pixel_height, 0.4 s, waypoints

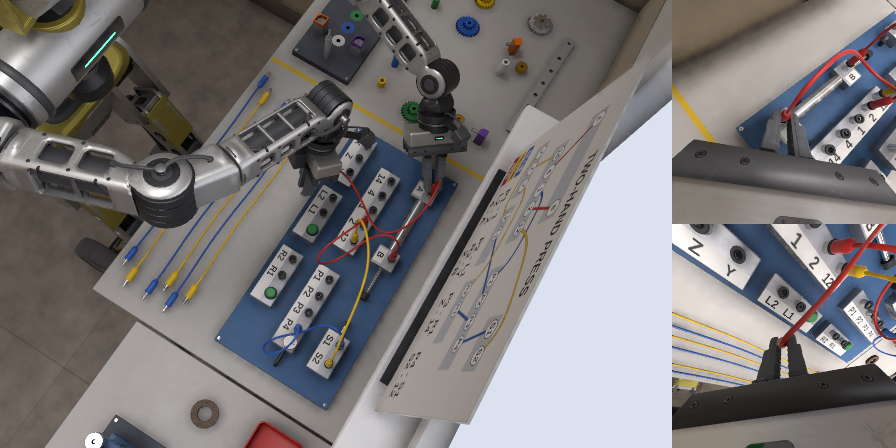R 30 1064 441, -13 95 -27, 37 -20 -91, 11. L 275 1095 464, 10 76 -64, -99 0 -15, 11. Base. Camera 1163, 8 94 33, 100 -8 0

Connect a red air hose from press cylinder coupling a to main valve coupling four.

R336174114514522456489 L432184066500500500489 B500500500
